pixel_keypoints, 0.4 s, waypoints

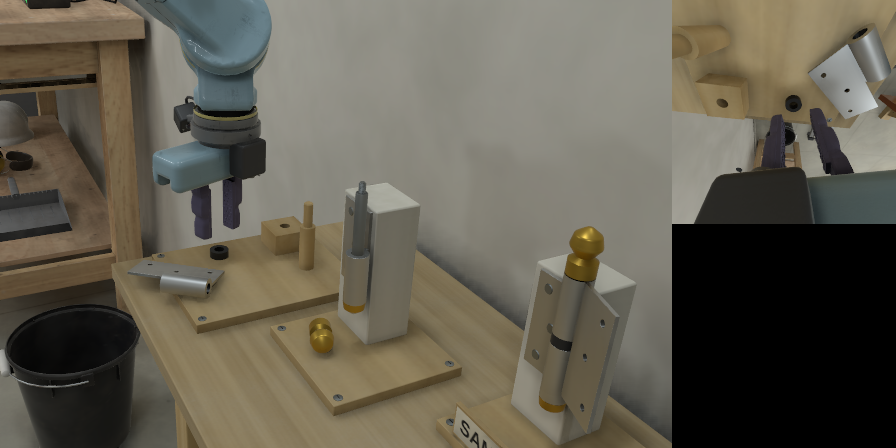R -115 -7 775, -5 90 43, -66 29 -69, 27. Camera 371, 5 -90 -43

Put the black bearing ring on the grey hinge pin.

R391361517407511514375530514
